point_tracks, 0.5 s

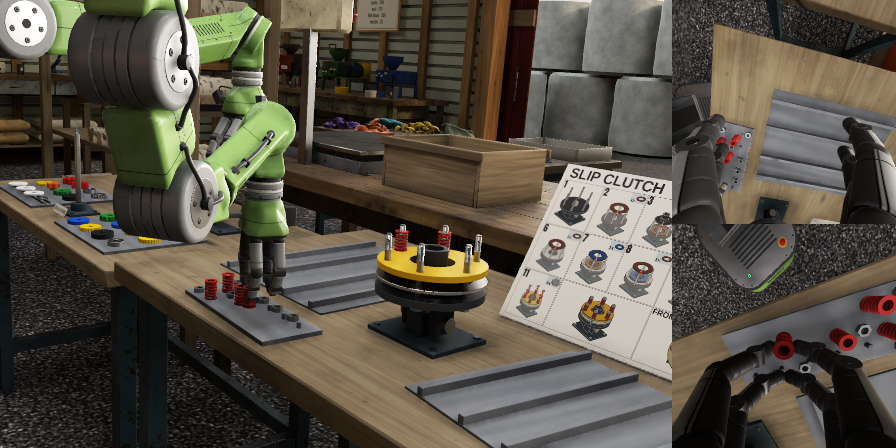R -121 104 1193, -5 97 22, -33 -23 92, 16, tips 18 -15 146, 18 16 146, -18 7 143, -18 -6 143. L -182 -123 1477, -6 97 22, 64 -13 75, 126, tips 19 74 147, 18 -74 147, -18 -74 146, -18 74 147. Base. Camera 1250, 6 -97 -22
0: (262.1, 214.8, 1.166)
1: (262.5, 291.2, 1.177)
2: (257.3, 284.3, 1.210)
3: (0.018, -0.015, 0.146)
4: (0.018, 0.016, 0.146)
5: (-0.018, 0.007, 0.143)
6: (-0.018, -0.006, 0.143)
10: (245.3, 100.3, 1.451)
11: (269.6, 158.8, 1.532)
12: (215.3, 163.9, 1.422)
13: (0.019, 0.074, 0.147)
14: (0.018, -0.074, 0.147)
15: (-0.018, -0.074, 0.146)
16: (-0.018, 0.074, 0.147)
base: (0.000, 0.000, 0.000)

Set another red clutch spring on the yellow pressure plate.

0: (309.1, 161.9, 1.150)
1: (307.6, 238.7, 1.167)
2: (303.8, 235.5, 1.186)
3: (0.018, -0.006, 0.143)
4: (0.018, 0.002, 0.141)
5: (-0.018, 0.001, 0.141)
6: (-0.018, 0.000, 0.141)
10: (245.3, 100.2, 1.450)
11: (269.5, 158.7, 1.532)
12: (215.3, 163.8, 1.422)
13: (0.018, 0.073, 0.148)
14: (0.018, -0.073, 0.147)
15: (-0.018, -0.075, 0.146)
16: (-0.018, 0.075, 0.146)
